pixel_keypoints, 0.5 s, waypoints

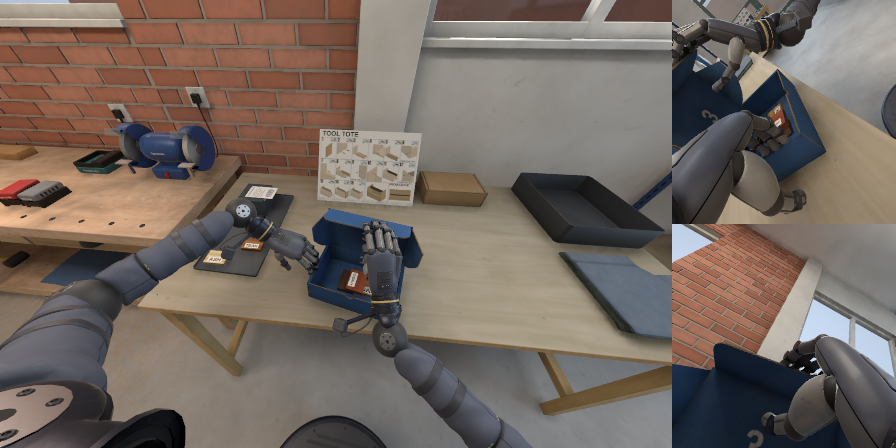R 76 34 550, -11 -62 78, 2 -78 -62, 58, tips 15 10 124, 22 82 125, 4 84 125, -12 85 122, -27 84 110. L -105 129 643, 19 70 69, -94 -9 34, 61, tips 15 -9 125, 21 -85 126, 4 -84 125, -12 -85 122, -28 -87 109. Base. Head 11 43. Camera 616, 0 -73 -68

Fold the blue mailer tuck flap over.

R543582507526553513531517549t500500500i499496500m500500501r500500500l497498500 L450529508452564505474571511t500500500i501503500m500499500r500500500l500500500 B500500500
